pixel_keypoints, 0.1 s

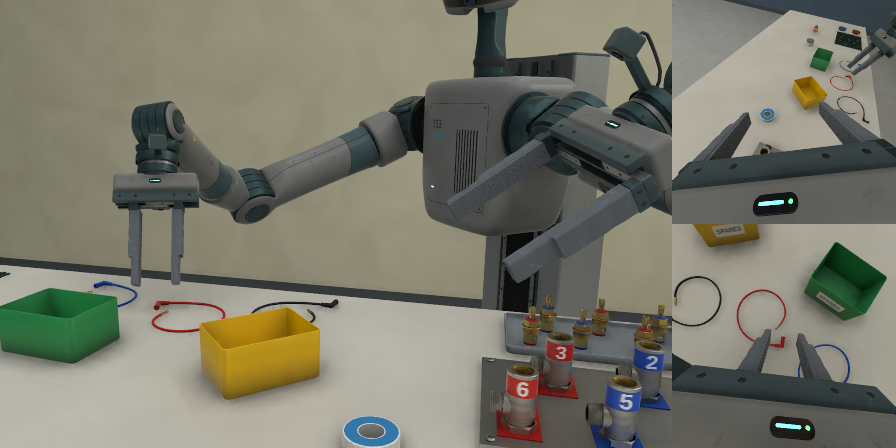R -282 84 906, 6 97 -24, -99 2 -15, 48. L 149 8 569, -83 56 7, -19 -40 90, 128. Camera 318, 1 -98 -20

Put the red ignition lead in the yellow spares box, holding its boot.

R322479500343587499298589500 L754408500621469500685563500
